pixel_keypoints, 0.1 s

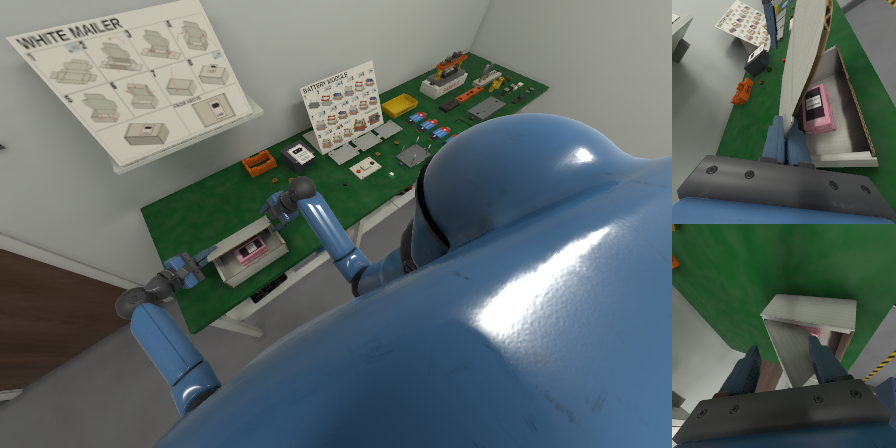R -228 -16 782, -60 35 72, 55 83 5, 66. L -396 89 722, 41 -47 78, 39 86 31, 7. Base. Camera 800, 0 -51 -86

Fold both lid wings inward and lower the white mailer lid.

R451473501429479500441506503 L346580511381545506378538509 B500500500
